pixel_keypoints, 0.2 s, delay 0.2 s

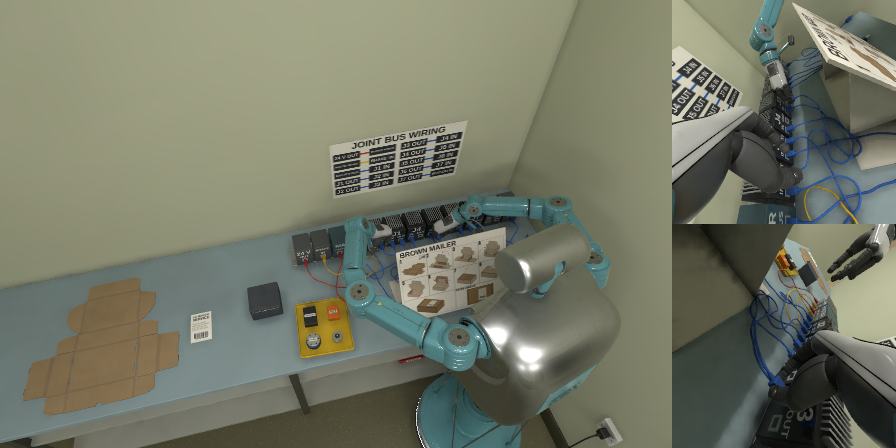R 432 51 1761, 0 45 89, -97 20 -10, 3, tips 16 34 124, 16 60 125, 7 45 63. L 177 84 1612, 7 61 79, -80 50 -32, 15, tips 15 -26 124, 15 -68 126, 6 -44 74. Base. Camera 1492, -5 -63 -78

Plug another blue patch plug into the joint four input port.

R610498503604517503601518504t502515495i502484494m500499501 L545503500542534501547529499t500500500i500500500m500500500 B500500500
